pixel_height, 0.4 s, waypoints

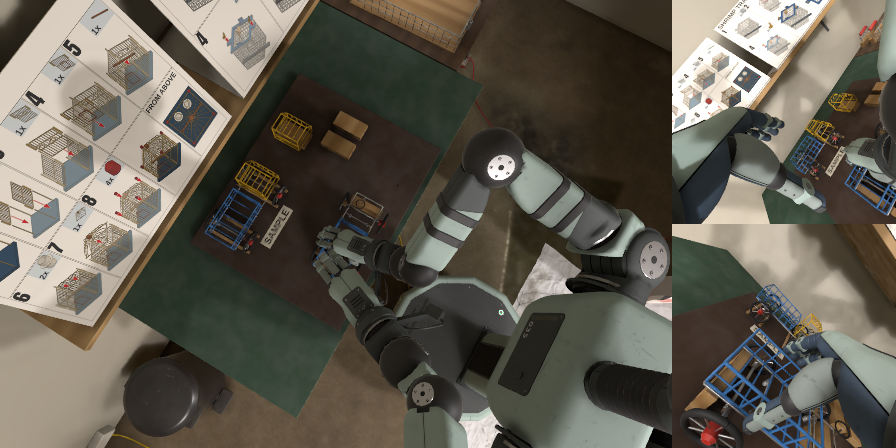R 4 997 121, -25 97 3, -84 -23 49, 81, tips 13 -9 104, 17 87 105, 4 87 105, -11 88 102. L 17 776 52, -16 94 29, 61 33 -73, 81, tips 13 11 103, 18 -89 104, 3 -90 105, -11 -90 102. Base. Camera 1099, 0 98 18, 100 0 0

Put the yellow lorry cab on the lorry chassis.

R340247138t500501501i500500501m500500500r500500500 L345276323t500500501i500500500m500500500r500500500 B500500500
